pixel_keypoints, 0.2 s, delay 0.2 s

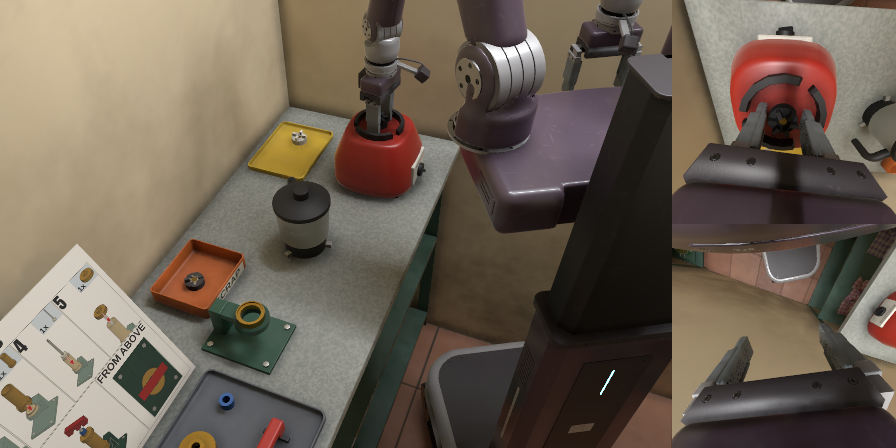R 497 -267 1120, 4 71 71, -99 11 -6, 94. L 96 -228 1283, 3 71 70, -51 62 -60, 47. Base. Camera 899, -4 -71 -71

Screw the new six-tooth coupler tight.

R774204500 L544273500548358498537333502 B500500500
